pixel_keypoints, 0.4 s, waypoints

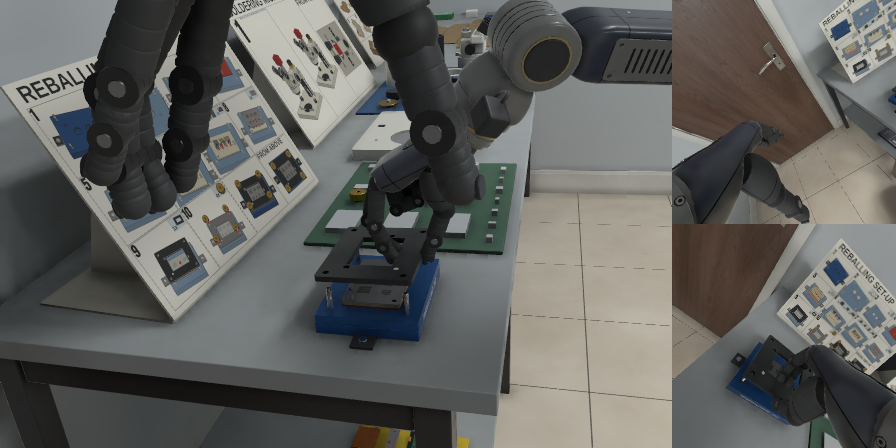R 77 26 710, 7 90 42, -96 -6 29, 19, tips 15 29 124, 23 63 125, 6 63 125, -11 43 56, -22 42 51. L -12 -20 262, 10 91 41, 95 3 -30, 96, tips 15 12 123, 21 -106 124, 4 -106 125, -13 -107 122, -28 -104 102. Base. Camera 390, -9 -91 -41

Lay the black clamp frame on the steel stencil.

R570380501584544503561542497t505542479i498477491m499480490r501499501l500500500 L424062500 B500500500
